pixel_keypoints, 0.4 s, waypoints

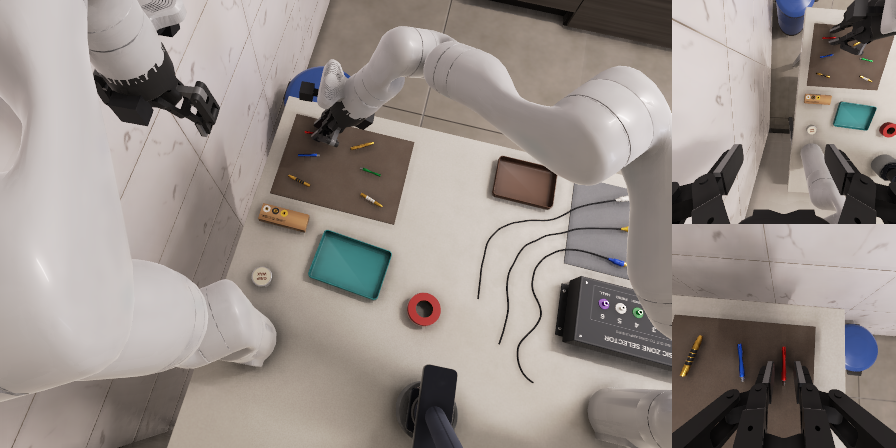R -29 -197 976, -47 19 86, 17 -94 30, 22. L -224 -141 647, 0 30 95, 98 19 -6, 85. Camera 903, 0 -30 -95

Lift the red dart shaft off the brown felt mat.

R514322501484363505486351498
